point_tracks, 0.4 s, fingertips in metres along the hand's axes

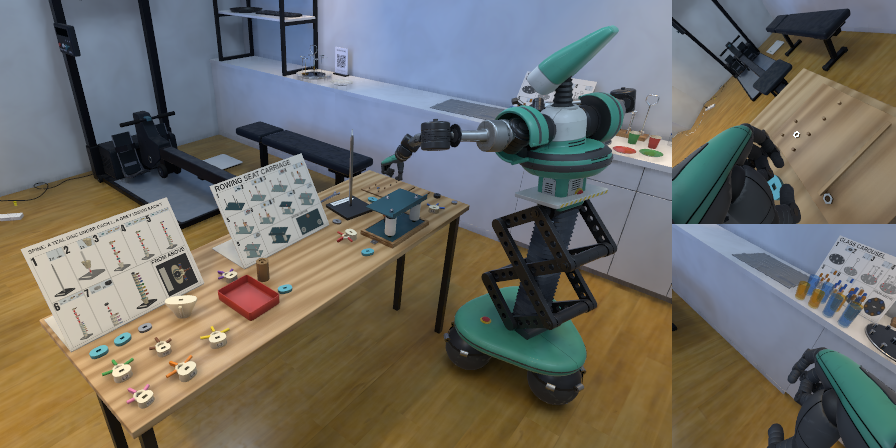R 877 -441 2358, -33 75 58, 36 -46 81, 34, tips 16 13 110, 15 80 110, 6 44 74, -10 40 66, -21 39 60. L 247 -191 2048, 0 88 48, 59 39 -71, 11, tips 17 -28 106, 18 -65 108, 7 -43 75, -10 -40 66, -21 -39 59. Base. Camera 940, 1 -87 -49
0: (525.6, 112.4, 2.289)
1: (511.7, 135.6, 2.336)
2: (512.4, 132.2, 2.380)
3 thumb: (0.016, 0.013, 0.110)
4 index: (0.015, 0.080, 0.110)
5 middle: (0.006, 0.044, 0.074)
6 ring: (-0.010, 0.040, 0.066)
7 little: (-0.021, 0.039, 0.060)
10: (393.9, 152.0, 1.990)
11: (394.8, 179.6, 2.037)
12: (390.0, 177.4, 2.059)
13 thumb: (0.017, -0.028, 0.106)
14 index: (0.018, -0.065, 0.108)
15 middle: (0.007, -0.043, 0.075)
16 ring: (-0.010, -0.040, 0.066)
17 little: (-0.021, -0.039, 0.059)
base: (0.000, 0.000, 0.000)

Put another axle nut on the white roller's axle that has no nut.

0: (525.6, 112.4, 2.290)
1: (511.7, 135.5, 2.337)
2: (512.4, 132.1, 2.380)
5 middle: (0.006, 0.044, 0.075)
6 ring: (-0.010, 0.040, 0.065)
7 little: (-0.021, 0.039, 0.059)
10: (382.0, 157.6, 2.095)
11: (383.5, 183.3, 2.146)
12: (377.5, 181.8, 2.161)
14 index: (0.018, -0.064, 0.107)
15 middle: (0.006, -0.043, 0.075)
